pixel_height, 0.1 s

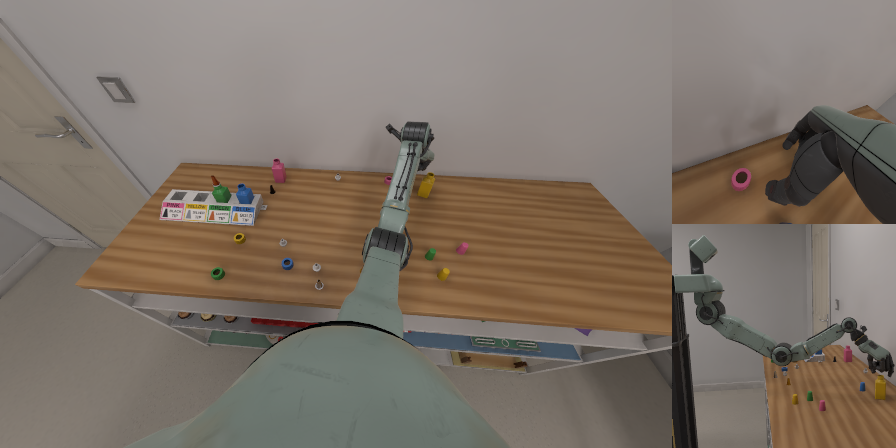R 280 546 734, -16 96 22, 83 1 56, 38, tips 20 17 149, 20 96 150, 8 53 89, -13 49 80. Base. Head 5 50. Camera 638, 0 77 64, 100 0 0

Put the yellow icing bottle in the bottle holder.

R396171066499501499501t500500500i500499500m500500499r500500499 B500500500 E501500
